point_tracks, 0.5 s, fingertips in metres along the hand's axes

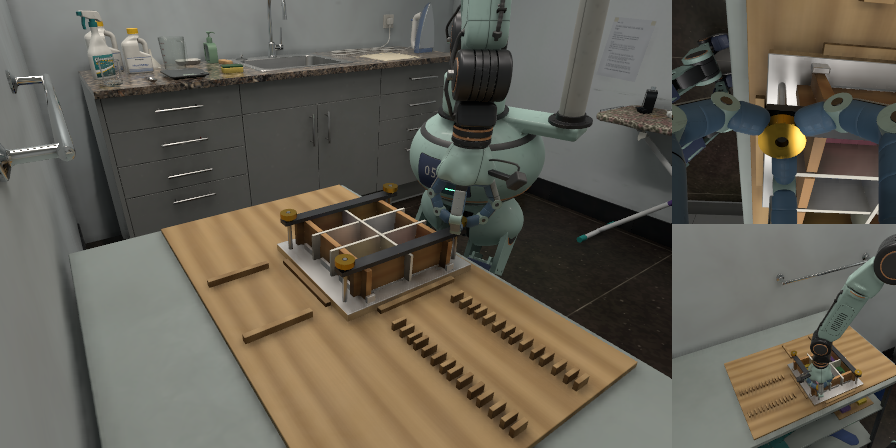R 211 5 756, 0 89 46, -99 5 -11, 23, tips 0 -19 131, 15 8 131, -19 11 132. Base. Camera 446, -1 -89 -46
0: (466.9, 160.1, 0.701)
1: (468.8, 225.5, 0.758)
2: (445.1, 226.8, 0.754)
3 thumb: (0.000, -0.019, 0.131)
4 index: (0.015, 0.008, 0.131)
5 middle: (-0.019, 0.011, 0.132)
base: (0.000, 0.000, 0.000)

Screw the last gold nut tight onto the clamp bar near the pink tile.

0: (464.7, 160.3, 0.703)
1: (461.2, 229.5, 0.748)
2: (449.2, 223.2, 0.768)
3 thumb: (0.000, -0.014, 0.129)
4 index: (0.007, 0.006, 0.127)
5 middle: (-0.012, 0.007, 0.128)
